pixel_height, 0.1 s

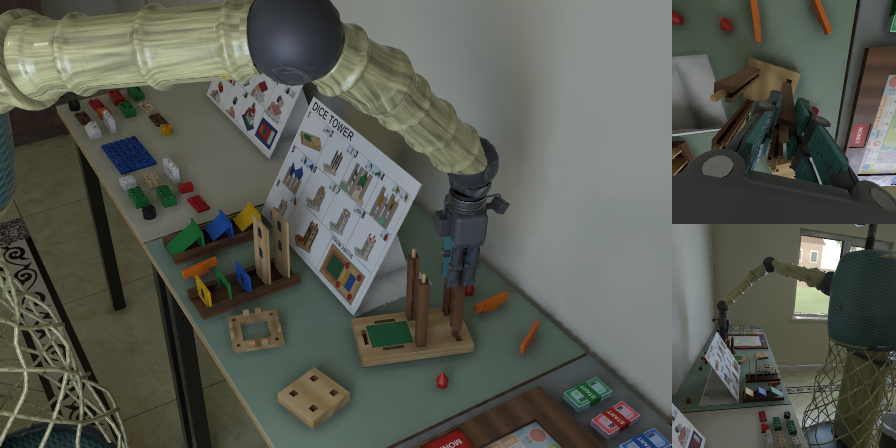R 201 958 1182, -3 100 0, 17 1 -99, 17. Base. Camera 1140, -1 58 81, 100 2 0

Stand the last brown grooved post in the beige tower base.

R458274176500500500483 B500500500
